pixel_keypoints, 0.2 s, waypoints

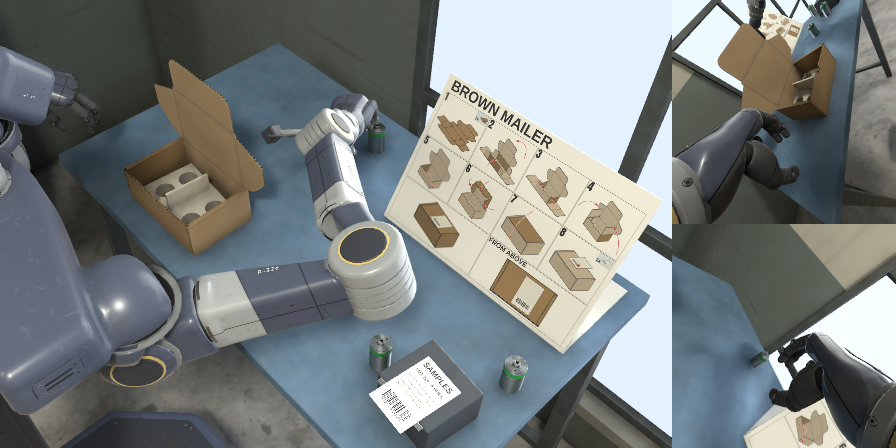R 32 -158 1338, 24 37 90, 12 -93 35, 42, tips 15 18 125, 24 75 126, 6 75 126, -10 40 66, -21 39 60. L -499 -191 1432, 20 53 82, -98 2 22, 46, tips 15 -16 124, 24 -77 125, 6 -77 125, -10 -40 66, -22 -39 60. Base. Camera 1864, 0 -67 -75

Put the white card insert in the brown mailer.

R500318505514395501518356502t500500500i500500500m500500499r500500500l500501500 L210288500226353500259350499t500500500i500499500m500500500r500500500l500500500 B500500500
